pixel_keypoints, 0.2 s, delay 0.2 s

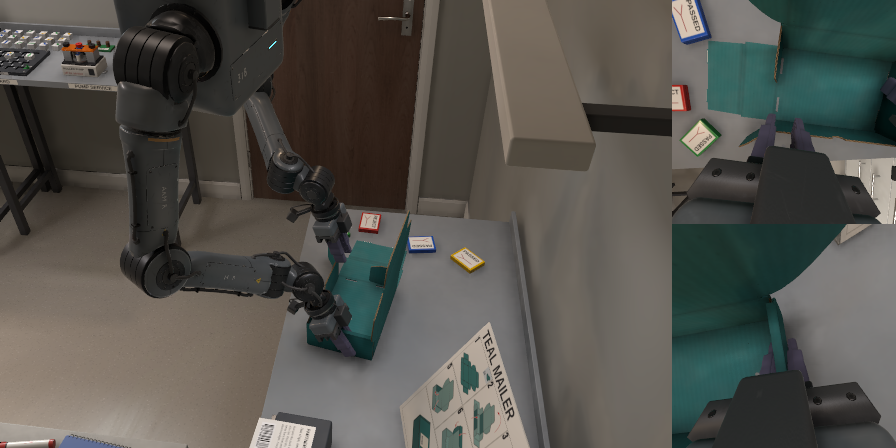R 31 281 1450, 47 76 44, -31 61 -73, 13. L 16 71 1567, 29 77 57, -36 64 -68, 25. Base. Camera 1169, 0 -77 -64

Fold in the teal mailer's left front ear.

R486629502514678498510689505 L471483532479538544482530533 B500500500
